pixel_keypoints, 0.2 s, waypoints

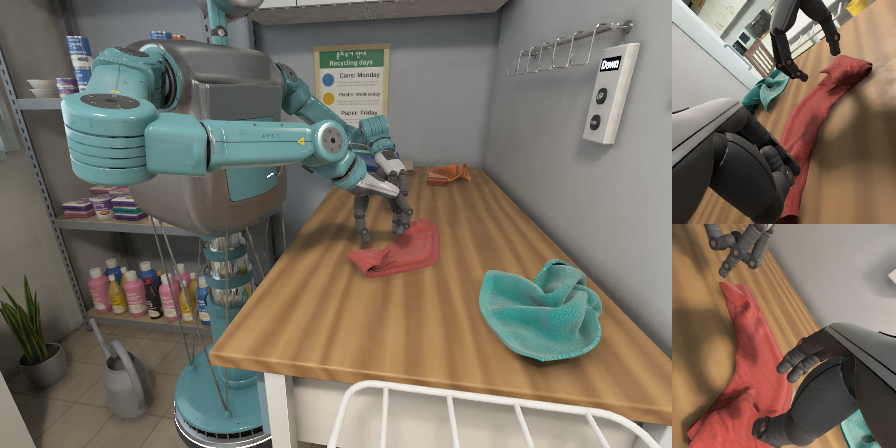R 89 16 676, 13 91 39, 91 -26 31, 54, tips 15 13 125, 21 82 126, 4 82 125. L 142 -48 852, 9 98 16, -35 -12 93, 0, tips 21 -44 80, 18 -48 125, 6 -44 75. Base. Camera 1163, -2 -93 -36

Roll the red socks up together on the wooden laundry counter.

R524436479520529488544515482t500507499i500489500m500490500 L552397499t500500500i500500500m500500500 B500499500
